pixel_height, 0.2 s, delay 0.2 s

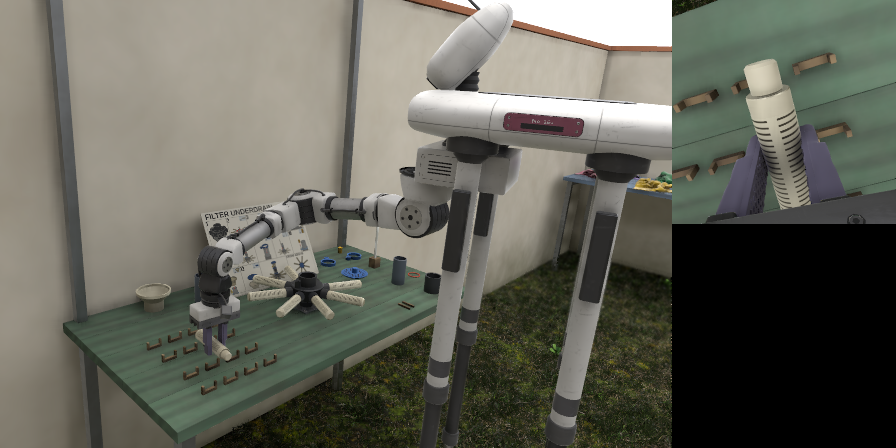R -255 658 1124, -1 100 0, -74 -1 -67, 26. Base. Camera 744, 2 28 96, 100 -6 0

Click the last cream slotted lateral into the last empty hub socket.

R242319107500525499490
